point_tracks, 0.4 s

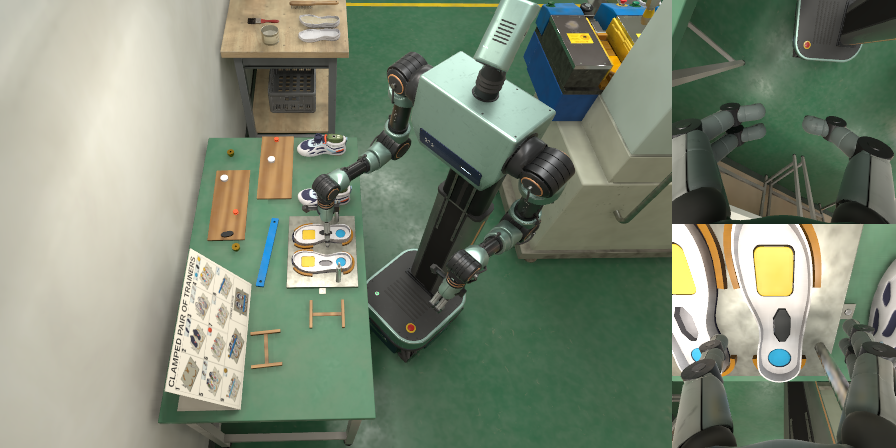R -37 9 1653, -2 54 84, -8 -84 54, 126, tips 0 -73 146, 12 72 147, -12 72 147. L 341 240 1403, -2 54 84, 75 -54 37, 36, tips 0 27 129, 12 -26 130, -12 -26 130. Base. Camera 2323, 2 -54 -84
0: (325.1, 206.9, 1.552)
1: (326.5, 242.3, 1.614)
2: (323.8, 209.1, 1.692)
3: (0.000, -0.073, 0.146)
4: (0.012, 0.072, 0.147)
5: (-0.012, 0.072, 0.147)
10: (452.6, 282.9, 1.302)
11: (449.3, 294.0, 1.413)
12: (437.4, 304.8, 1.393)
13: (0.000, 0.027, 0.129)
14: (0.012, -0.026, 0.130)
15: (-0.012, -0.026, 0.130)
base: (0.000, 0.000, 0.000)

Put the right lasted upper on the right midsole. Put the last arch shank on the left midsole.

0: (328.1, 198.6, 1.536)
1: (338.2, 227.7, 1.615)
2: (317.0, 208.5, 1.658)
3: (0.000, -0.057, 0.146)
4: (0.012, 0.052, 0.147)
5: (-0.012, 0.051, 0.147)
10: (436.9, 294.1, 1.301)
11: (435.6, 306.3, 1.408)
12: (422.2, 313.0, 1.395)
13: (0.000, 0.024, 0.129)
14: (0.012, -0.023, 0.130)
15: (-0.012, -0.023, 0.130)
base: (0.000, 0.000, 0.001)
